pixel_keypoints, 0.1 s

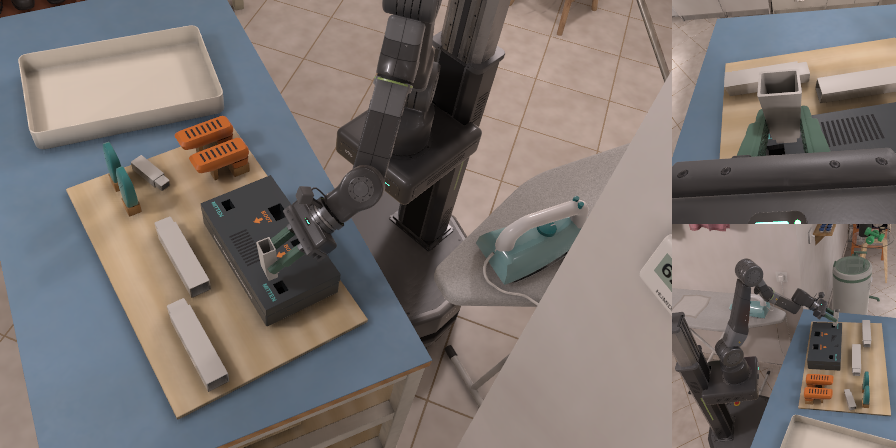R -123 67 1337, -77 60 21, -44 -74 51, 31. Base. Camera 1278, 6 -60 -80

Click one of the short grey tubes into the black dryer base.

R493501513448567510443555498 B500500500
